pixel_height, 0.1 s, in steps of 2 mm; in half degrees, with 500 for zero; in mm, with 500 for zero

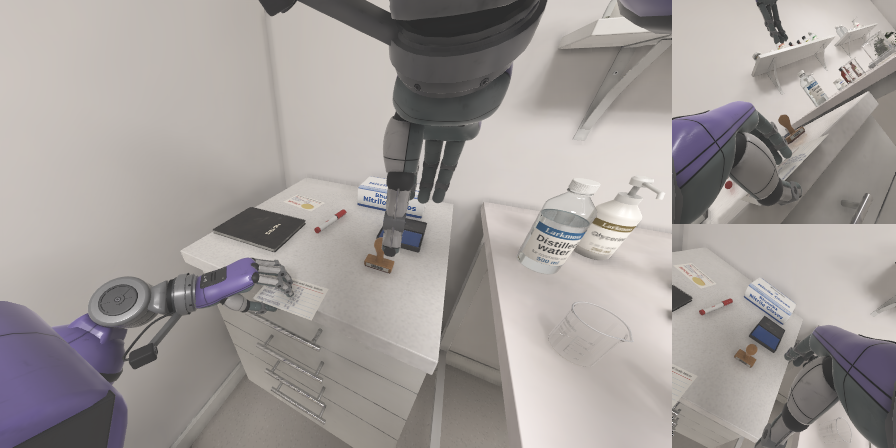R 74 114 208, 0 100 0, 44 0 90, 96, tips 15 -12 123, 21 106 124, 4 106 125, -13 107 122. L -107 343 288, 65 71 27, -67 70 -26, 31, tips 15 -21 125, 21 -67 126, 4 -67 126, -12 -67 122. Camera 1218, 0 53 85, 100 0 0

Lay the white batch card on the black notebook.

R405211552 L283294438501501493487t501487497i500508498m500504499r500500500
